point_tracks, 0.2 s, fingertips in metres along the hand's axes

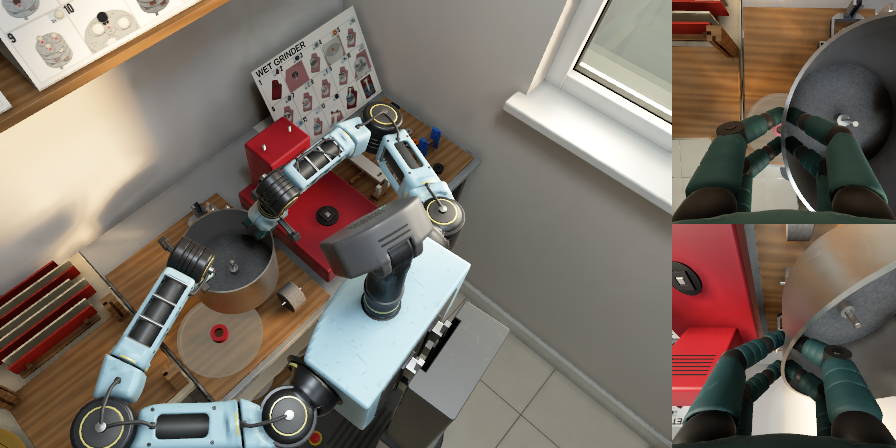R -173 0 1238, -27 28 92, -69 62 -39, 0, tips 19 -5 130, 19 7 131, -19 7 131, -19 -5 130. L -320 128 1163, -25 28 93, 70 -61 38, 0, tips 18 8 130, 19 -4 129, -19 -4 129, -19 8 130. Base. Camera 1311, 1 -52 -85
0: (269.3, 207.1, 1.127)
1: (264.8, 220.3, 1.242)
2: (258.5, 225.6, 1.234)
3 thumb: (0.019, -0.005, 0.130)
4 index: (0.019, 0.007, 0.131)
5 middle: (-0.019, 0.007, 0.131)
6 ring: (-0.019, -0.005, 0.130)
10: (190.0, 270.1, 1.052)
11: (193.6, 278.0, 1.166)
12: (186.4, 283.9, 1.159)
13 thumb: (0.018, 0.008, 0.130)
14 index: (0.019, -0.004, 0.129)
15 middle: (-0.019, -0.004, 0.129)
16 ring: (-0.019, 0.008, 0.130)
base: (0.000, 0.000, 0.000)

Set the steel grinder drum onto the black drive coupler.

0: (296.5, 192.6, 1.144)
1: (290.4, 207.0, 1.259)
2: (284.3, 212.1, 1.252)
3 thumb: (0.018, 0.020, 0.113)
4 index: (0.019, -0.033, 0.098)
5 middle: (-0.019, -0.032, 0.099)
6 ring: (-0.019, 0.030, 0.101)
10: (220.4, 254.1, 1.067)
11: (221.2, 263.6, 1.182)
12: (214.2, 269.3, 1.174)
13 thumb: (0.019, -0.017, 0.114)
14 index: (0.019, 0.029, 0.101)
15 middle: (-0.019, 0.029, 0.101)
16 ring: (-0.019, -0.030, 0.101)
